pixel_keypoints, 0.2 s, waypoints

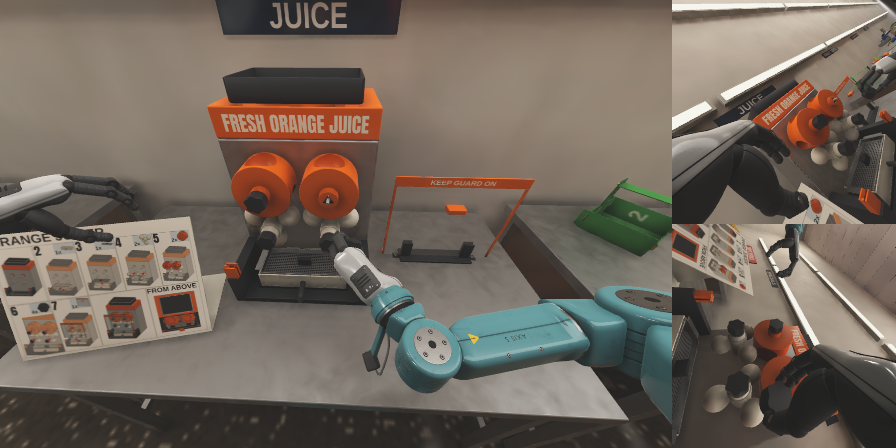R 32 57 459, 3 -23 97, -71 -69 -14, 37, tips 15 20 124, 24 72 125, 6 73 126. L -391 -8 402, 37 36 86, -53 84 -12, 54, tips 15 -13 125, 23 -81 125, 6 -81 126. Base. Head 3 39. Camera 593, 0 -77 -63

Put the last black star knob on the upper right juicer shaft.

R493575487505521468488503456t501516497i499493499m500492498 L172441499266520498295464500t500501500i500500500 B500501500 E499500
